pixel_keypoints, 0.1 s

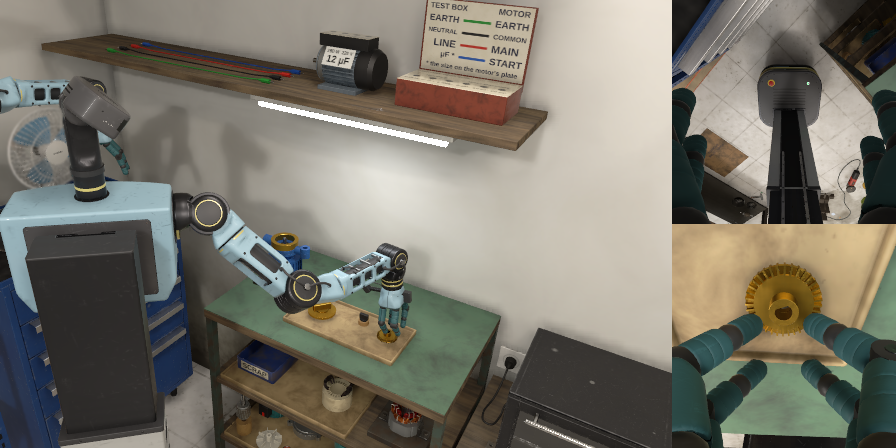R 165 291 1605, 8 91 40, 44 -39 81, 26, tips 18 -21 130, 19 21 130, -19 20 130, -19 -21 130. L -659 -154 1587, -4 89 46, 97 -7 23, 112, tips 19 66 131, 19 -66 131, -19 -66 131, -19 66 131. Base. Camera 1038, 4 -89 -46

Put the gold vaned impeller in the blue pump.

R555600502554662500561647504t500499500i500502501m500503501r500498501 L259355500290415500241418500 B500500500
